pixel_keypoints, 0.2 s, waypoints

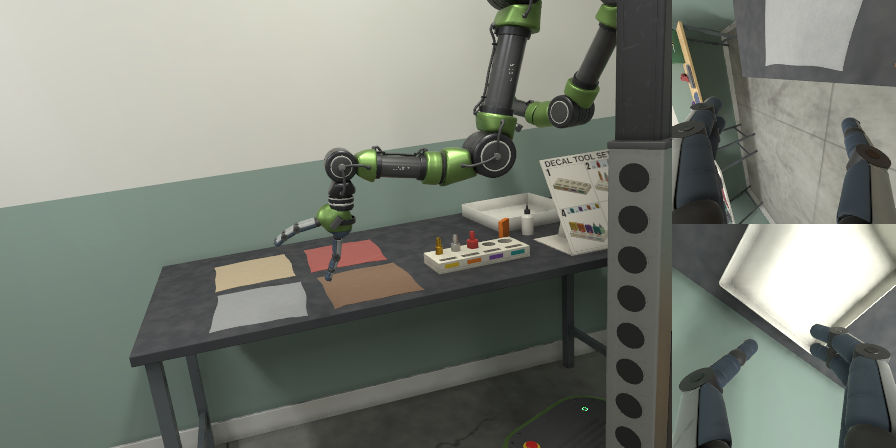R 643 -255 1954, 11 96 25, -52 27 -81, 58, tips 0 -38 145, 12 37 147, -12 37 147. L -73 79 1189, -62 77 15, 78 59 21, 126, tips 0 75 145, 12 -74 147, -12 -74 147. Base. Camera 1331, -12 -96 -25

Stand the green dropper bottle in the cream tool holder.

R675352509678395511672400507t500500500i500500500m500500500 L499490500 B500500500
